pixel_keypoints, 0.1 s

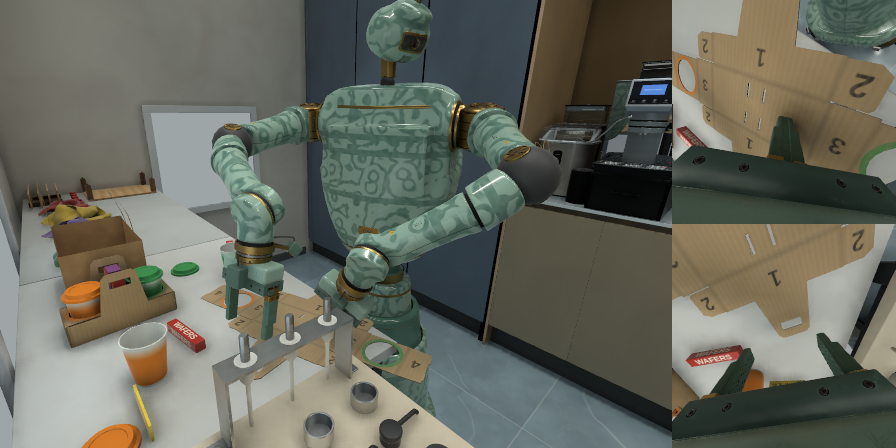R -161 179 625, -12 98 18, 80 20 -56, 88. L -23 219 730, -42 76 50, 76 60 -26, 0. Base. Camera 456, 1 -95 -32

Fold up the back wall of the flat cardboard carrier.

R418551500 L513601505493661503484649506 B500500500
